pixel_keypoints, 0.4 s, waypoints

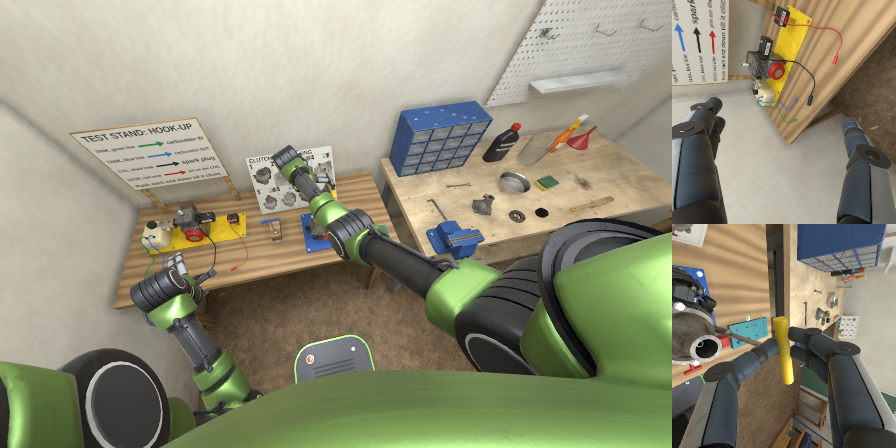R -26 -145 904, 76 7 65, 55 -60 -58, 7, tips 0 -13 144, 12 11 146, -12 12 146. L -458 162 706, -47 -17 87, 39 84 38, 126, tips 0 75 145, 12 -74 147, -12 -74 147. Base. Head -12 58. Camera 1833, 0 -53 -85

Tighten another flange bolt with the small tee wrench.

R467435501492446496494442504t500524488i500480490m500481490 L351600499 B500500500
